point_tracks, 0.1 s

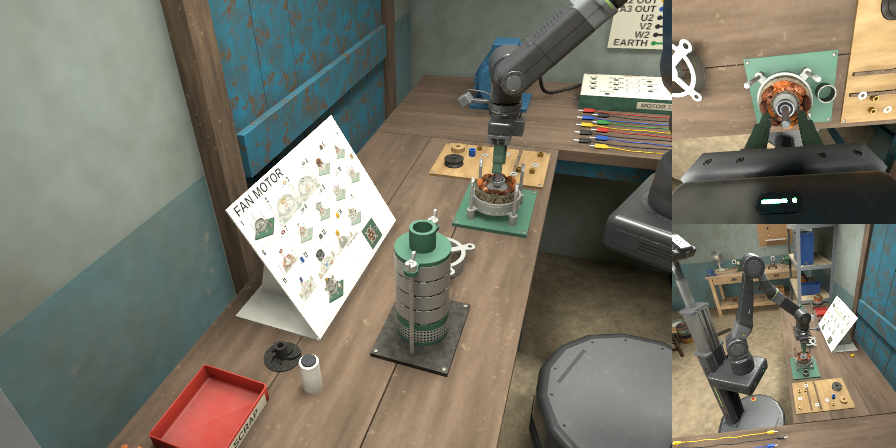R 375 -139 1201, 9 83 55, 41 -54 74, 39. Base. Camera 726, -9 -83 -56
0: (502.9, 113.0, 1.135)
1: (495.9, 168.2, 1.180)
2: (500.4, 156.6, 1.223)
base: (0.000, 0.000, 0.000)

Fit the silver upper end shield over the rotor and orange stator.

0: (501.7, 100.9, 1.109)
1: (493.9, 159.5, 1.148)
2: (500.0, 144.7, 1.203)
